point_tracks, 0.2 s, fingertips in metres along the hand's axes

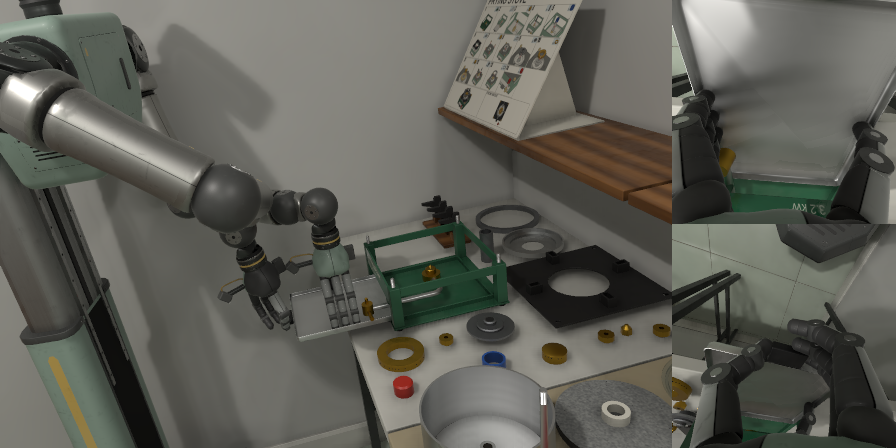R -121 211 1179, 33 86 39, -50 -19 84, 20, tips 0 -22 143, 23 13 143, 0 16 144, -23 29 147. L 7 177 1193, 18 92 35, -16 -33 93, 126, tips 0 87 137, 23 -80 143, 0 -80 143, -23 -80 143. Base. Camera 1448, -17 -91 -38
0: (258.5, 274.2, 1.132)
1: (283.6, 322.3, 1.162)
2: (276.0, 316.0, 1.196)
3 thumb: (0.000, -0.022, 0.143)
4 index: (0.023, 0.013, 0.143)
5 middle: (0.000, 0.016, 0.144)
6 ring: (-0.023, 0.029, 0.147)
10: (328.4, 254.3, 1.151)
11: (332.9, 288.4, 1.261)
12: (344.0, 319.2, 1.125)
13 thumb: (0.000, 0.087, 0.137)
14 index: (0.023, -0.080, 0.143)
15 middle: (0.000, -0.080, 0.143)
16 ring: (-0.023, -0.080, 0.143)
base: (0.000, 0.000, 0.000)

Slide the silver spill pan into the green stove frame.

0: (258.4, 274.0, 1.132)
1: (282.0, 320.9, 1.168)
2: (277.4, 317.1, 1.189)
3 thumb: (0.000, -0.002, 0.136)
4 index: (0.023, 0.010, 0.143)
5 middle: (0.000, 0.012, 0.143)
6 ring: (-0.023, 0.008, 0.142)
10: (328.2, 253.9, 1.150)
11: (332.6, 287.8, 1.261)
12: (344.1, 318.7, 1.125)
13 thumb: (0.000, 0.085, 0.139)
14 index: (0.023, -0.078, 0.145)
15 middle: (0.000, -0.078, 0.145)
16 ring: (-0.023, -0.077, 0.145)
